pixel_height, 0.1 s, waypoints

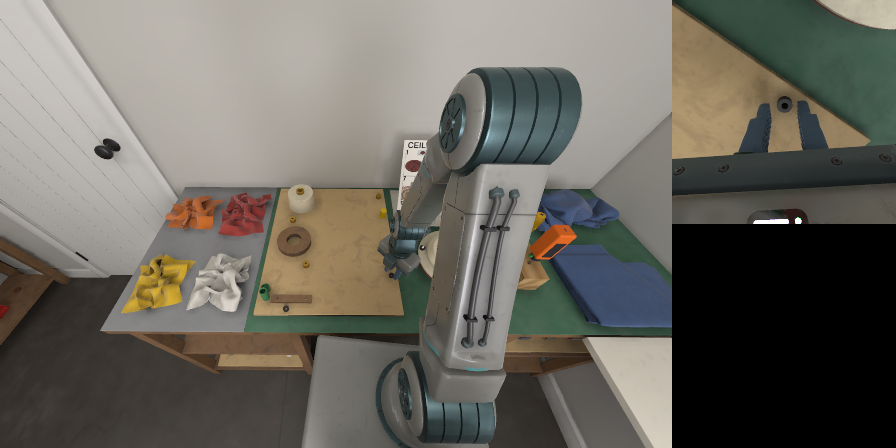R 173 676 373, 0 100 0, 64 0 -77, 27. Base. Camera 716, 0 77 64, 100 0 0

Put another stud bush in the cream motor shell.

R391271035501501500501 B500500500
